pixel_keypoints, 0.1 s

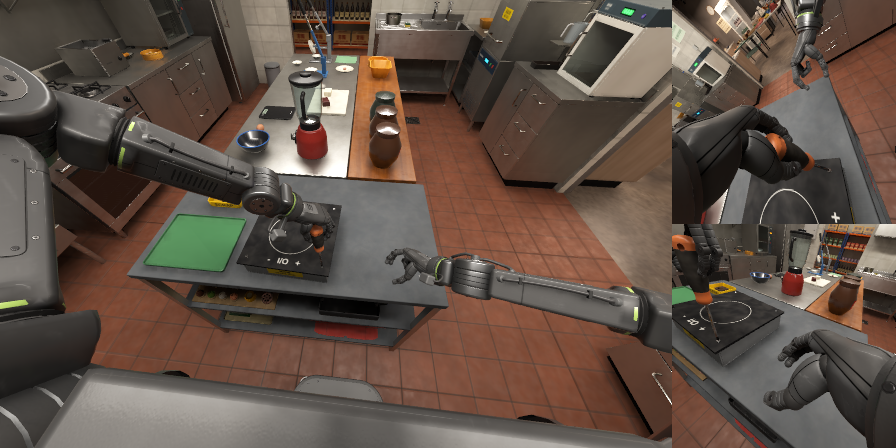R 153 126 601, -52 57 64, -11 -78 61, 44, tips 13 11 105, 20 68 105, 6 68 105, -8 34 55, -18 33 50. L -45 33 572, 0 63 78, -94 26 -22, 25, tips 13 -18 104, 19 -56 105, 5 -57 105, -9 -36 47, -18 -35 43. Base. Head 6 52. Camera 722, 0 -62 -78

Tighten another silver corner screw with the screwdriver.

R590535500559585501553553500t500500500i500500500r500500499l500500500 L478468505476517512488515499t502480495i499510497m500508498r500500500l500500500 B500500500
